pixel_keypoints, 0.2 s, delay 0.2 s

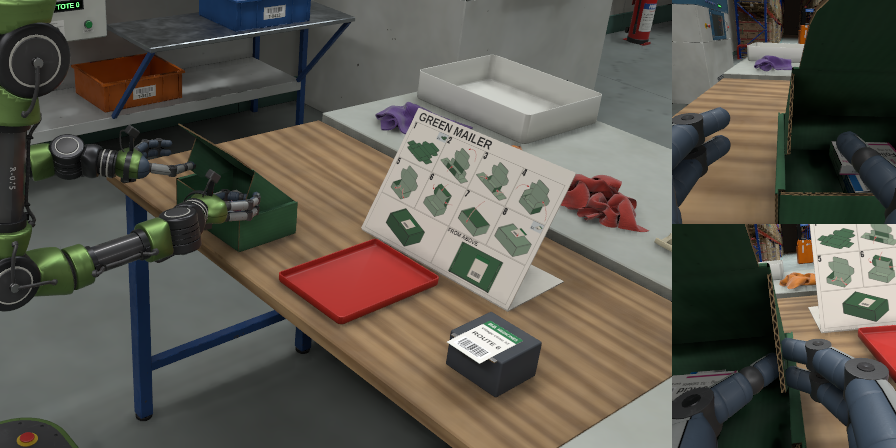R -177 -50 1924, 74 -16 66, 66 39 -64, 0, tips 0 -8 143, 12 5 144, -12 6 143. L -355 -149 2037, 75 -17 64, 64 45 -63, 80, tips 0 49 146, 12 -48 146, -12 -48 147. Base. Camera 1748, 7 -88 -46

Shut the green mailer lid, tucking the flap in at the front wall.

R369476501413461501419467501t500522487i500475486m500488493 L279399539338406521323352513t500499500i500499499m500500500 B500500500
